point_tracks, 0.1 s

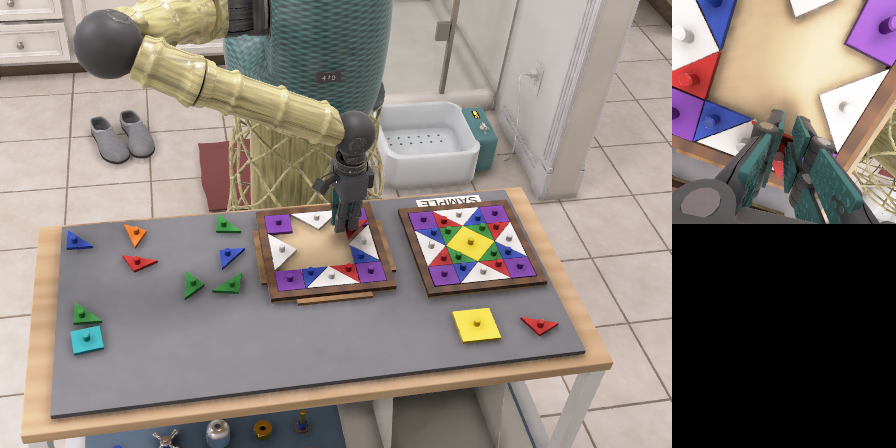R 19 -8 1791, -6 73 68, -31 -67 68, 12. Base. Camera 2124, 6 -73 -68
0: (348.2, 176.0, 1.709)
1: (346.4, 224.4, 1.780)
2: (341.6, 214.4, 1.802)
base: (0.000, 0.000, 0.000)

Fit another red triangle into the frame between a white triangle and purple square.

0: (347.4, 181.2, 1.718)
1: (344.8, 227.3, 1.793)
2: (341.8, 221.0, 1.807)
